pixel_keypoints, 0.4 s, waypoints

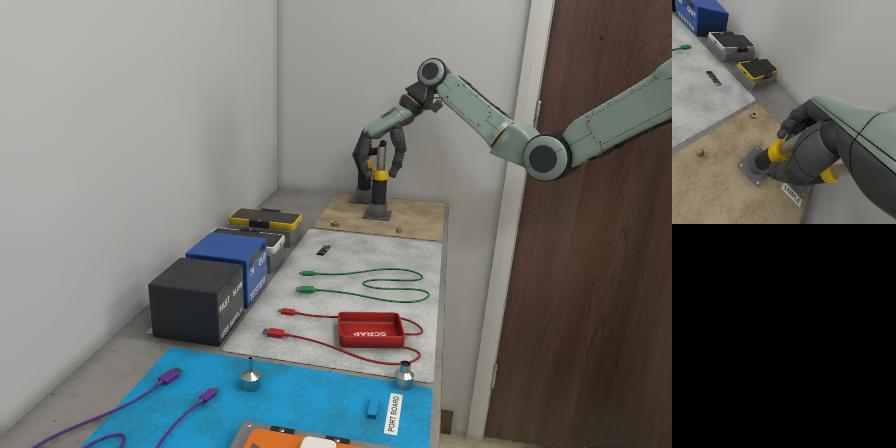R 110 -133 1353, -2 94 35, -100 -1 -5, 43, tips 19 25 148, 30 87 150, 8 87 150, -13 48 79. Camera 461, 4 -94 -35

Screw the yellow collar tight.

R545348500552417507533421492t500504500i500496500m500494499r500500500
